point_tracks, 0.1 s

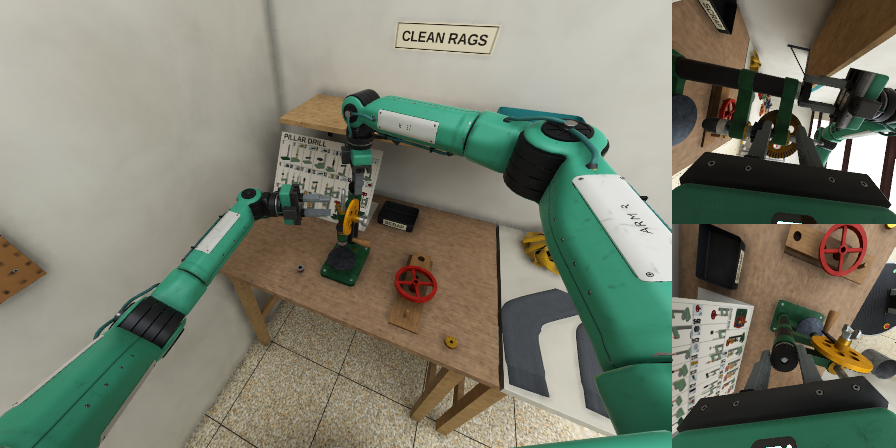R 59 -108 730, 0 74 67, 9 67 -74, 37. L -27 -51 721, 100 2 -4, -1 -74 -67, 36. Head -5 42. Camera 692, 0 -74 -67
0: (358.4, 144.3, 0.649)
1: (354.3, 179.1, 0.751)
2: (357.4, 190.4, 0.709)
10: (282.5, 204.0, 0.725)
11: (324.9, 196.7, 0.702)
12: (325.6, 212.5, 0.739)
head: (-0.085, 0.734)

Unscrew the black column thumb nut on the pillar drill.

0: (358.6, 144.6, 0.649)
1: (353.7, 183.1, 0.736)
2: (357.9, 186.5, 0.723)
10: (282.3, 204.0, 0.725)
11: (324.7, 196.7, 0.702)
12: (325.4, 212.5, 0.739)
